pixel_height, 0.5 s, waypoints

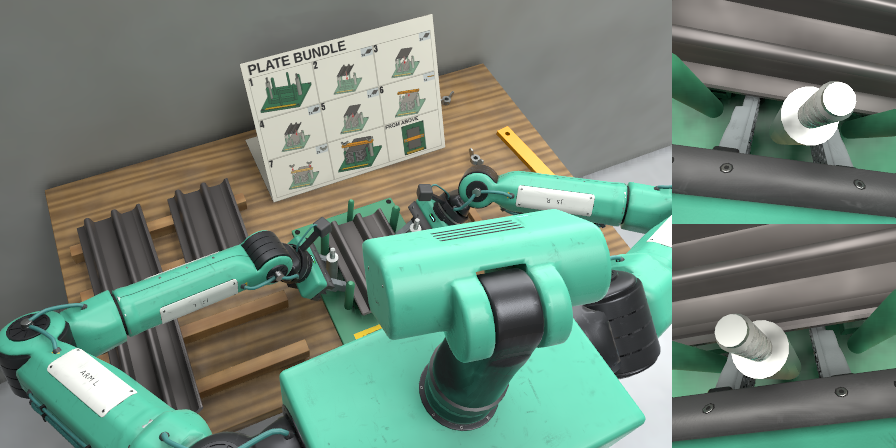R 158 1071 651, -65 71 -28, -39 1 92, 41. L 33 1073 598, 60 75 26, 40 0 -92, 41. Base. Camera 1100, 2 83 56, 100 -3 0

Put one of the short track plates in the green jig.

R403250031500501501499 L333276028501500500501 B500500500
